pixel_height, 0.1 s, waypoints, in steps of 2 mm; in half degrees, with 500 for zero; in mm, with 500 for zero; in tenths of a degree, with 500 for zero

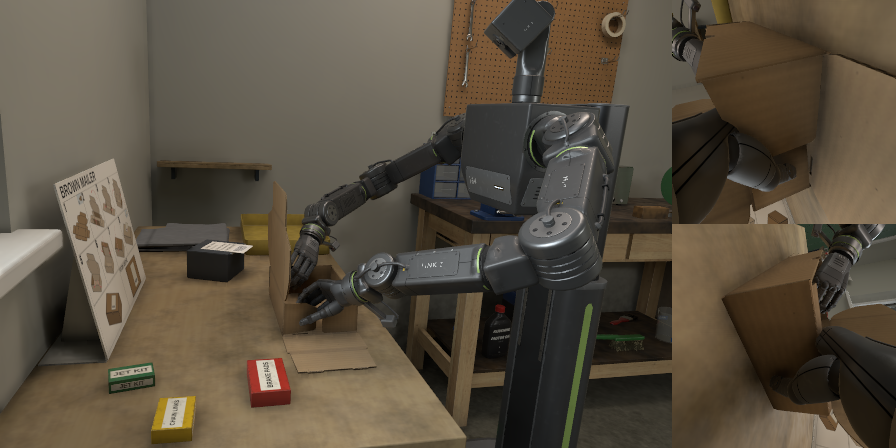R -83 393 1126, -54 81 -22, 26 -9 -96, 8, tips 17 43 102, 18 61 105, 4 65 105, -10 62 102, -23 68 92. L -40 395 903, -77 61 -20, 21 -5 -98, 0, tips 9 -33 104, 19 -45 105, 4 -43 105, -10 -42 101, -23 -41 91. Base. Camera 1221, 1 21 98, 100 -5 0

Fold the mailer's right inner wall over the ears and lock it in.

R291282412500500499492t497509496i500497499m500501500r499500500l500501500 L303321412500501500500t506483494i498510495m500504497r500500500l500500501 B500500500
